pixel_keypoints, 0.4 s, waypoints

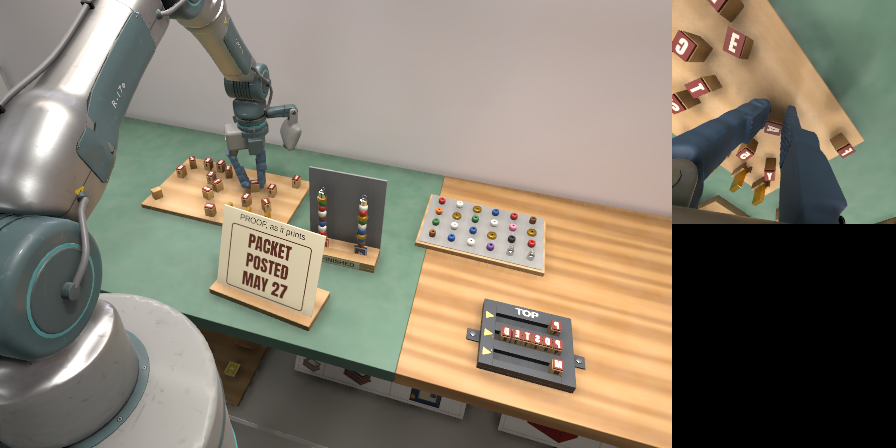R -184 -101 1126, -2 76 65, 97 -15 21, 19. Base. Camera 686, 2 -76 -65

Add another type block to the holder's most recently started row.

R417360492415428493428426492 B500499500
